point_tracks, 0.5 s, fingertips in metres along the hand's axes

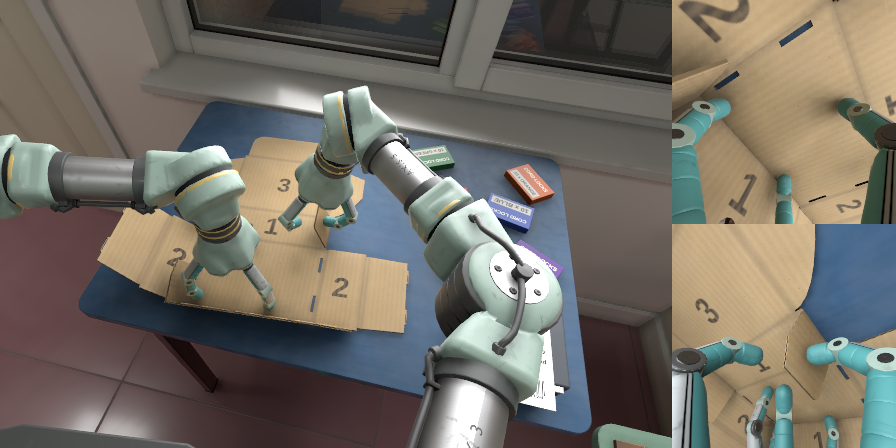R -48 -14 720, -29 50 82, 22 87 -45, 47, tips 0 -31 133, 28 16 133, -26 15 132. L -160 91 673, -2 59 81, 16 -80 58, 119, tips 0 68 147, 58 -34 146, -58 -34 147. Base. Camera 620, 2 -58 -81
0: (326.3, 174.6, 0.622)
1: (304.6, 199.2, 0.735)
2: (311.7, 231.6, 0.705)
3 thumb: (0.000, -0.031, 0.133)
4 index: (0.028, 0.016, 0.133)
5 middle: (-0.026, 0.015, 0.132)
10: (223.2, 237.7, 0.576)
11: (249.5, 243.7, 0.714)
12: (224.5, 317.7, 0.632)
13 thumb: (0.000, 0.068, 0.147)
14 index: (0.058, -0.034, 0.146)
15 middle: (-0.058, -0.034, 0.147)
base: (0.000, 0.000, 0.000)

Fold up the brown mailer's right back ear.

0: (305.9, 185.8, 0.648)
1: (289.5, 202.6, 0.764)
2: (287.7, 234.2, 0.736)
3 thumb: (0.000, -0.031, 0.134)
4 index: (0.025, 0.014, 0.132)
5 middle: (-0.026, 0.016, 0.132)
10: (225.4, 245.5, 0.589)
11: (249.0, 252.8, 0.723)
12: (227.6, 318.3, 0.651)
13 thumb: (0.000, 0.064, 0.147)
14 index: (0.055, -0.030, 0.148)
15 middle: (-0.062, -0.029, 0.147)
